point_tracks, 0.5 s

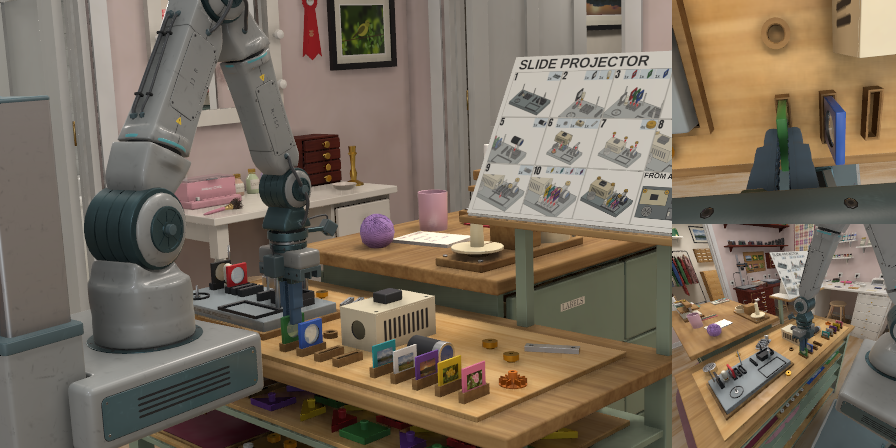R -75 159 1710, 5 98 17, 67 9 -73, 7. Base. Camera 505, -5 -98 -17
0: (287.6, 247.0, 1.689)
1: (286.5, 314.0, 1.720)
2: (296.5, 316.5, 1.700)
base: (0.000, 0.000, 0.000)

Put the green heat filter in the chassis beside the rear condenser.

0: (268.8, 217.5, 1.729)
1: (269.2, 283.6, 1.757)
2: (276.4, 285.2, 1.743)
